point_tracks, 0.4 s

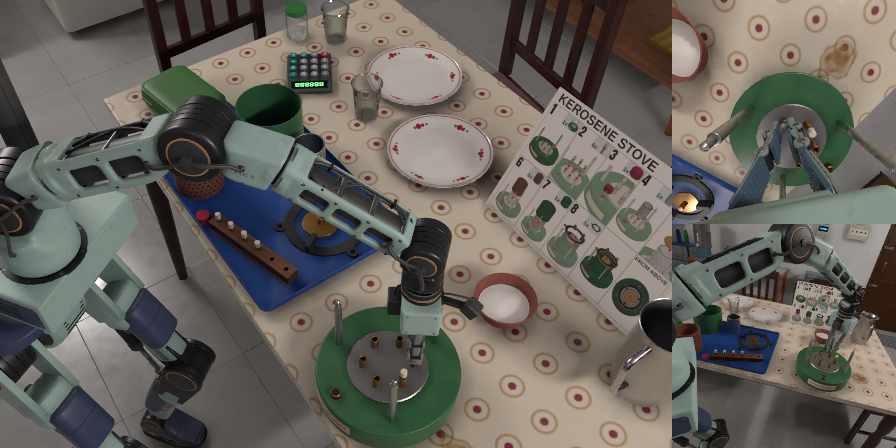R 136 217 1235, 3 65 76, -7 76 -65, 11. Base. Camera 1958, -2 -65 -76
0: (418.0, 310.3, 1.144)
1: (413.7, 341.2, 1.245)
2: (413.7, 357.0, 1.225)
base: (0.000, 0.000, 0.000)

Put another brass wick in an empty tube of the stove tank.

0: (418.0, 310.2, 1.144)
1: (413.7, 338.4, 1.249)
2: (413.7, 359.9, 1.221)
